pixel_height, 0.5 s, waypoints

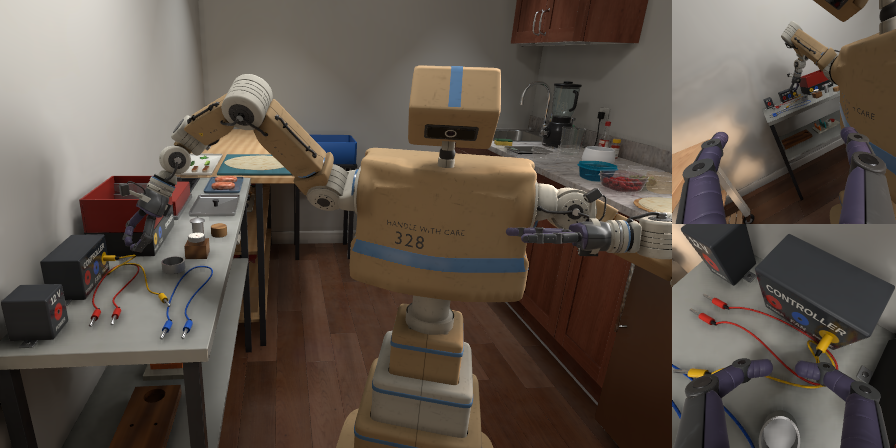R -472 446 1033, -41 84 -36, -63 2 77, 22, tips 0 -20 130, 0 19 130. L 355 310 833, -98 7 17, 18 27 95, 126, tips 0 75 146, 0 -74 147. Base. Camera 525, 1 34 94, 100 -3 0

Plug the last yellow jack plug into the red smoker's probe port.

R139253079496432499501t500500500i500500500 L520234215 B500500500
